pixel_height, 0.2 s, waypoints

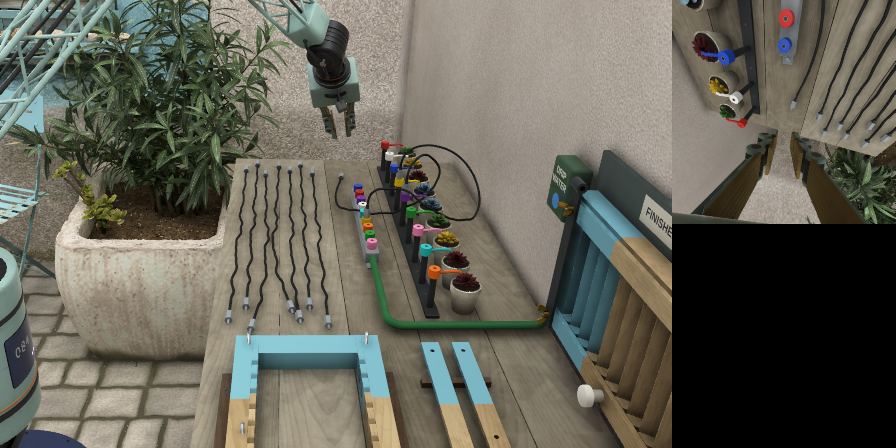R 42 596 1743, 13 78 61, -98 19 -4, 26. Base. Camera 756, 2 45 89, 100 -5 0

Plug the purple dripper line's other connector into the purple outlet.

R341146102514513514529 B500500500
